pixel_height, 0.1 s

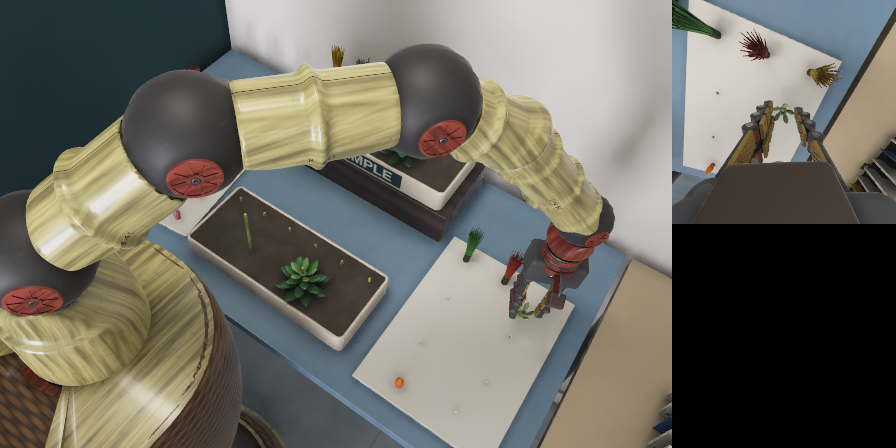R 389 963 500, 1 100 0, 97 -1 -23, 34. Base. Camera 1053, 3 82 58, 100 -3 0

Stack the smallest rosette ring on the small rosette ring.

R504296112500505500494 B500500500
